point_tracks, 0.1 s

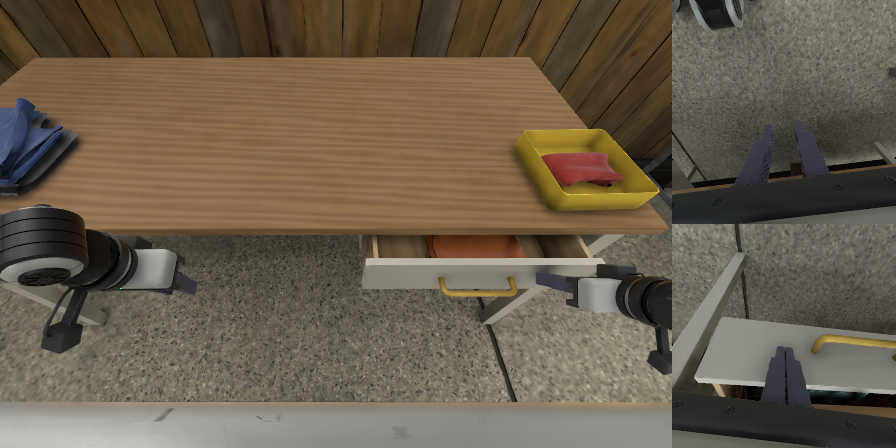R 431 114 594, -8 3 100, -100 -3 -8, 1. L -282 114 519, 0 36 93, -100 1 -1, 31. Base. Head 0 55. Camera 1251, 0 -58 -81
0: (602.4, 290.1, 0.475)
1: (548.7, 278.4, 0.595)
2: (539.4, 278.2, 0.593)
10: (135.3, 273.0, 0.407)
11: (164.1, 286.3, 0.519)
12: (192.3, 286.1, 0.519)
base: (0.000, 0.000, 0.000)
head: (0.001, 0.952)

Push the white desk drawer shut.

0: (594.1, 276.4, 0.488)
1: (545.1, 266.7, 0.608)
2: (533.7, 266.7, 0.607)
10: (135.1, 272.9, 0.407)
11: (164.0, 286.3, 0.519)
12: (192.3, 286.1, 0.519)
